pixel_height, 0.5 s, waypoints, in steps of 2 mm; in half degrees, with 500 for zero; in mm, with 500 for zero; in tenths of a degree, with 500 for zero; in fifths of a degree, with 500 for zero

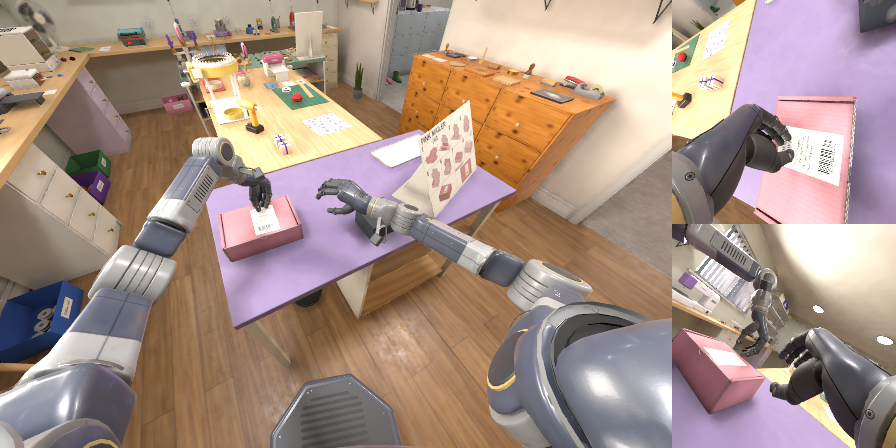R -31 467 485, -73 58 36, -52 -81 27, 40, tips 15 19 125, 21 74 126, 4 74 126, -13 74 121, -27 76 109. L -243 515 519, -10 97 -21, -43 -23 -88, 13, tips 15 -35 124, 21 -62 126, 4 -63 127, -12 -60 122, -28 -62 109. Base. Head -10 49. Camera 1428, 0 76 65, 100 0 0

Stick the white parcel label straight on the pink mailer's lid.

R325202480500500500501t500499500i500500500m500499500r500500500l500499500 L263214451500502500497t500500500i500503500m500504499l500500500 E501500
